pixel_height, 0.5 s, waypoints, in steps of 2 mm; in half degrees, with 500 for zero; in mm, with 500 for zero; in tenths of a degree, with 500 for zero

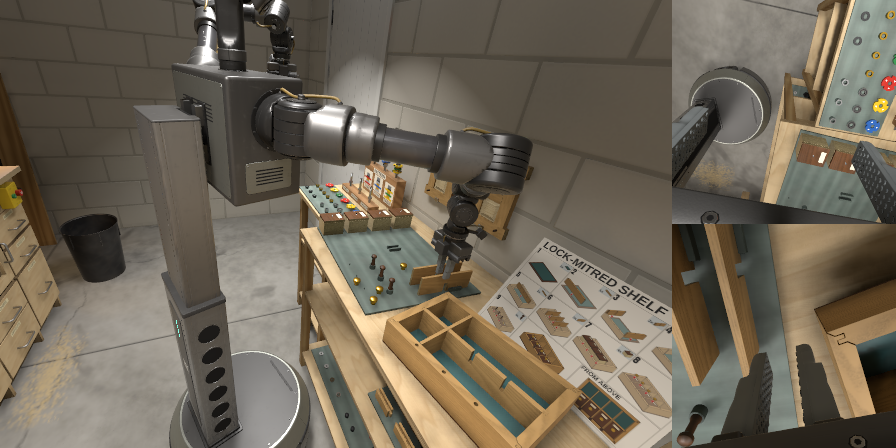R 369 534 751, 0 100 0, 40 0 -92, 20. L -212 147 1368, 0 100 0, 94 0 35, 110. Base. Camera 1519, 4 47 88, 100 -8 0

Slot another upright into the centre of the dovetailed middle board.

R435258485501509500500 L281095686 B500500500
